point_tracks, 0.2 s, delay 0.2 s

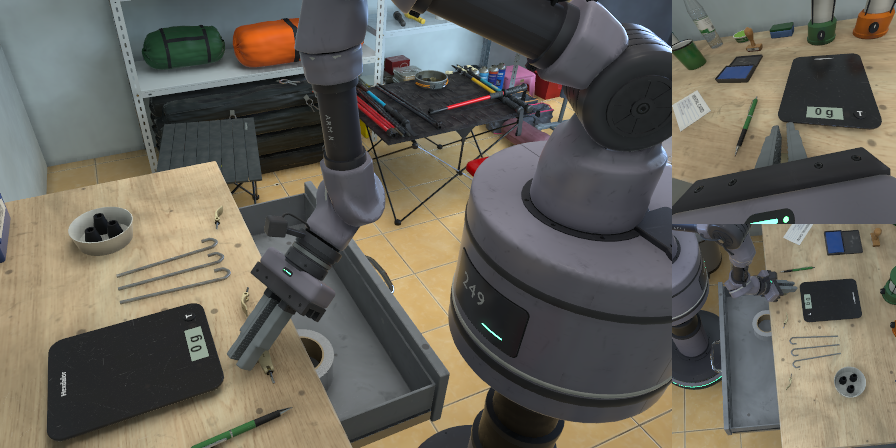R -127 180 717, -57 82 -5, -68 -44 59, 12. Camera 606, 0 -80 -60
0: (292.2, 281.8, 0.723)
1: (249.0, 361.5, 0.708)
2: (235.5, 347.9, 0.727)

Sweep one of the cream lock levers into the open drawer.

0: (312.7, 283.9, 0.734)
1: (270.5, 362.2, 0.720)
2: (256.7, 348.7, 0.739)
